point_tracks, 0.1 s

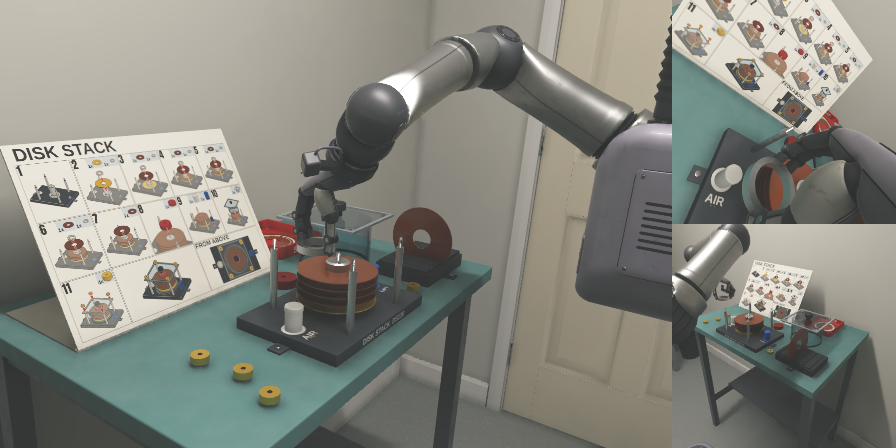R -26 23 733, -5 96 26, -54 -25 80, 46, tips 12 10 104, 20 69 106, 5 69 105, -9 36 47. Base. Camera 388, 5 -96 -27
0: (319.5, 150.9, 0.701)
1: (328.5, 247.0, 0.706)
2: (303.3, 233.6, 0.759)
3: (0.012, 0.010, 0.104)
4: (0.020, 0.069, 0.106)
5: (0.005, 0.069, 0.105)
6: (-0.009, 0.036, 0.047)
base: (0.000, 0.000, 0.000)

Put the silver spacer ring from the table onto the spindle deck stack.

0: (328.9, 145.7, 0.743)
1: (328.9, 235.6, 0.751)
2: (321.6, 225.2, 0.799)
3: (0.013, 0.022, 0.103)
4: (0.019, 0.063, 0.105)
5: (0.005, 0.064, 0.104)
6: (-0.009, 0.036, 0.048)
